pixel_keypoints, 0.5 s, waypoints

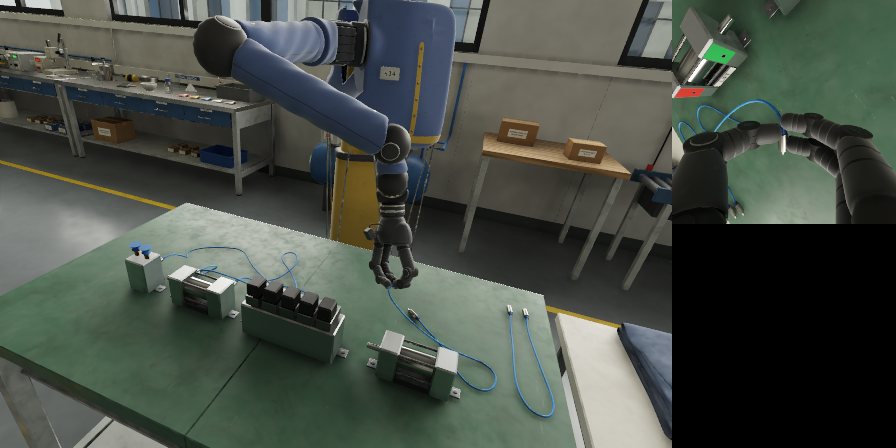R 144 156 906, 3 99 12, -50 -9 86, 1, tips 0 -15 159, 15 5 160, -15 13 160. Base. Camera 1473, 8 -89 -46

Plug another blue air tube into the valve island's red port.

R535518498534589504535587498t500512494i500490495m500490496 B500500499
